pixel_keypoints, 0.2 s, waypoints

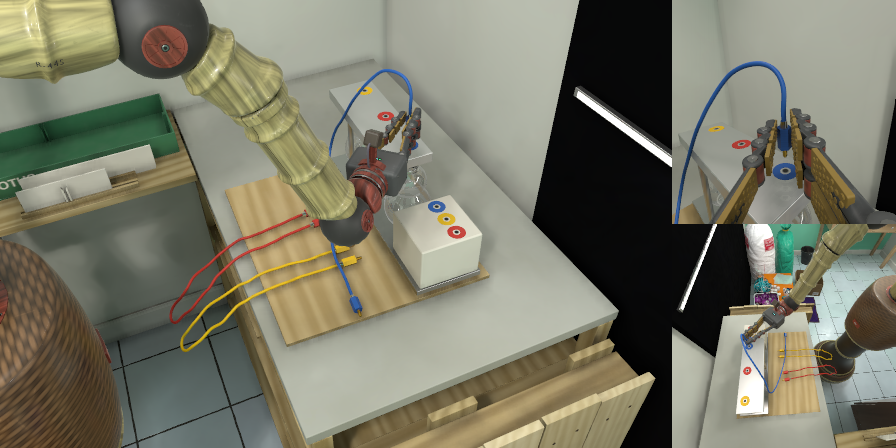R 131 -187 1147, 42 -65 63, 90 24 -36, 16. Camera 1773, -6 -73 -68

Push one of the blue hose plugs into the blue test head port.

R545412504564353501574357506
